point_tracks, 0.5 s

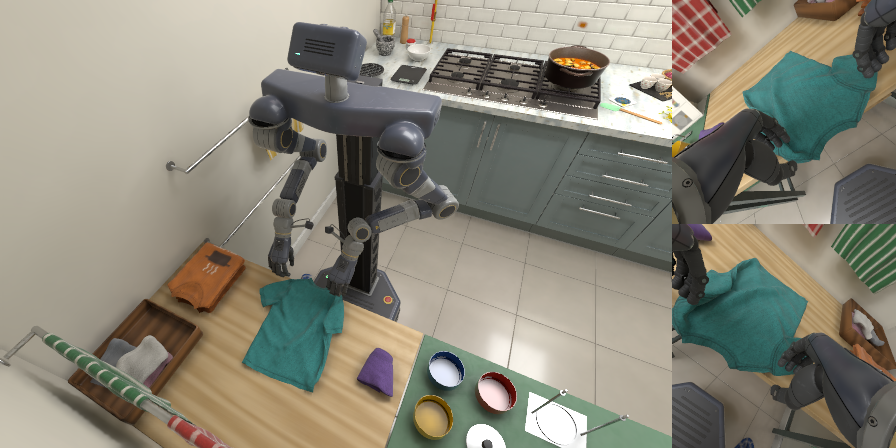R -177 168 1282, 14 68 72, -31 72 -62, 30, tips 15 24 124, 21 69 125, 4 70 125, -12 70 122, -27 71 109. L 2 218 1225, -2 63 78, 52 -66 55, 30, tips 15 -24 124, 21 -70 126, 4 -70 125, -12 -70 122, -28 -72 109. Base. Camera 1899, -6 -66 -75
0: (280.1, 247.6, 1.196)
1: (290.8, 262.2, 1.298)
2: (285.6, 272.9, 1.267)
3: (0.015, 0.024, 0.124)
4: (0.021, 0.069, 0.125)
5: (0.004, 0.070, 0.125)
6: (-0.012, 0.070, 0.122)
7: (-0.027, 0.071, 0.109)
10: (336.3, 265.6, 1.131)
11: (339.0, 278.1, 1.238)
12: (331.9, 288.6, 1.211)
13: (0.015, -0.024, 0.124)
14: (0.021, -0.070, 0.126)
15: (0.004, -0.070, 0.125)
16: (-0.012, -0.070, 0.122)
17: (-0.028, -0.072, 0.109)
base: (0.000, 0.000, 0.000)

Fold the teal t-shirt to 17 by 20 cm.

0: (267.3, 247.9, 1.160)
1: (278.6, 262.1, 1.265)
2: (275.1, 273.5, 1.232)
3: (0.015, 0.023, 0.124)
7: (-0.028, 0.071, 0.109)
10: (340.0, 274.1, 1.074)
11: (344.2, 286.4, 1.180)
12: (334.4, 296.3, 1.157)
14: (0.021, -0.070, 0.125)
15: (0.004, -0.070, 0.126)
16: (-0.013, -0.070, 0.121)
